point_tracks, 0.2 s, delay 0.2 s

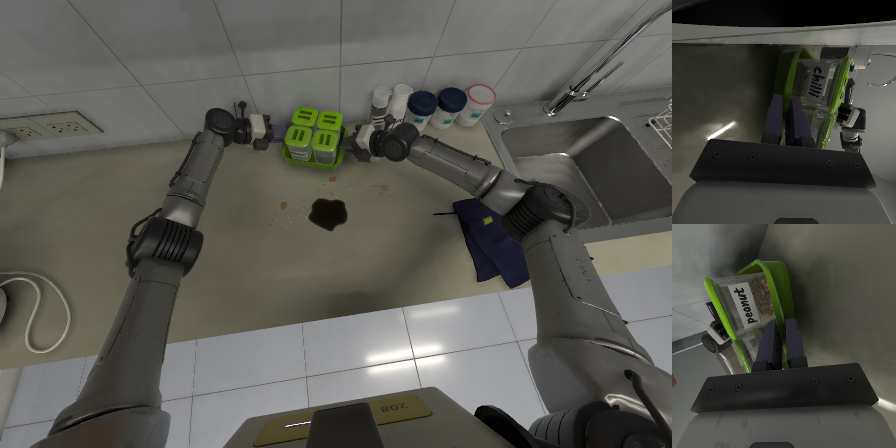R 33 -234 668, -73 -19 66, 56 41 72, 9. L -162 -271 680, 79 -15 59, 56 -19 -80, 8. Base. Camera 1431, 0 -36 -93
0: (380.9, 142.4, 0.589)
1: (343.6, 141.1, 0.658)
2: (348.7, 147.6, 0.679)
10: (240.6, 129.7, 0.610)
11: (283.5, 131.2, 0.669)
12: (280.1, 136.0, 0.692)
base: (0.000, 0.000, 0.000)

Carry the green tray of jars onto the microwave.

0: (388.5, 129.7, 0.516)
1: (346.7, 131.5, 0.589)
2: (350.6, 136.8, 0.603)
10: (229.5, 115.7, 0.537)
11: (278.2, 120.3, 0.600)
12: (275.5, 124.4, 0.617)
